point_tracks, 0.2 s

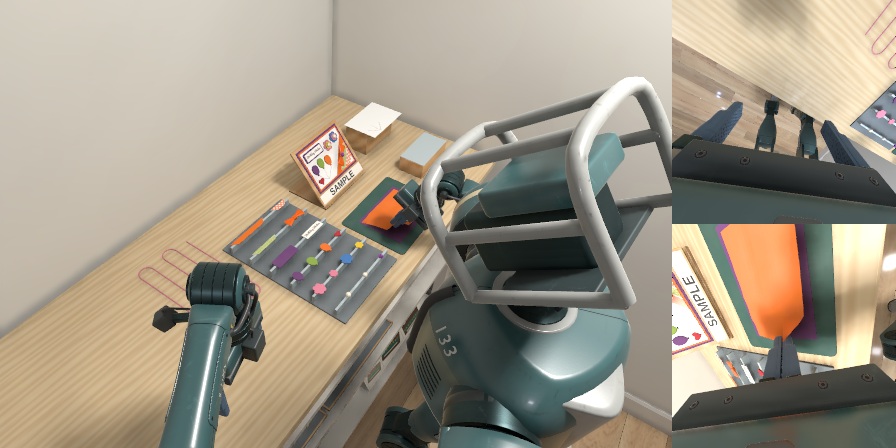R 153 -7 1237, -44 40 81, 69 72 2, 0. L -147 223 745, -2 70 71, 29 -68 68, 110. Base. Camera 920, 2 -70 -71
0: (423.6, 199.4, 1.140)
1: (393.0, 217.4, 1.237)
2: (398.5, 223.1, 1.237)
10: (227.4, 326.9, 0.660)
11: (255.0, 334.8, 0.789)
12: (218.9, 410.7, 0.701)
base: (0.000, 0.000, 0.000)

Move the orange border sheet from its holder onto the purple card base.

0: (424.2, 199.4, 1.142)
1: (393.3, 217.4, 1.238)
2: (398.8, 223.2, 1.239)
10: (227.3, 326.9, 0.660)
11: (254.9, 334.7, 0.789)
12: (218.8, 410.7, 0.701)
